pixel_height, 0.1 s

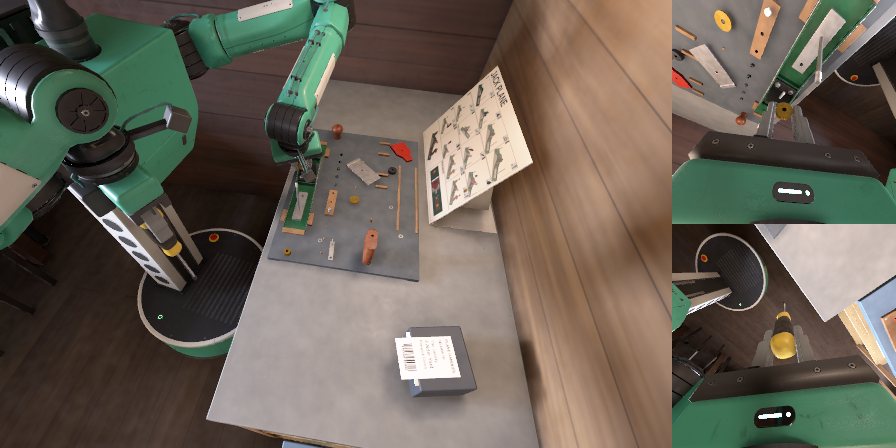R -248 381 268, 0 100 1, 78 1 -62, 28. L -64 577 616, 7 90 42, -97 16 -18, 24. Base. Camera 716, 3 81 59, 100 -4 0

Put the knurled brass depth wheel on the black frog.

R154225335500500500472 L300170107509529509476 B500500500
